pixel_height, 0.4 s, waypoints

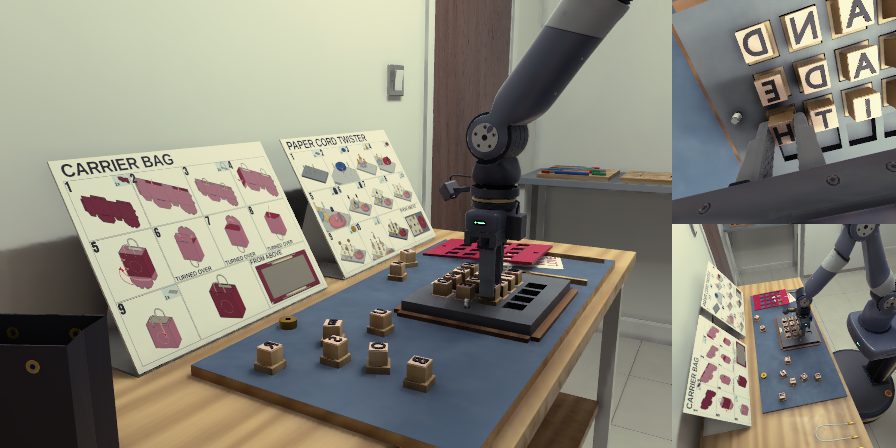R 229 274 848, 0 100 0, 55 0 84, 22. Base. Camera 337, 0 20 98, 100 1 0

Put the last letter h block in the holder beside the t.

R489289056500500500478 B500500500
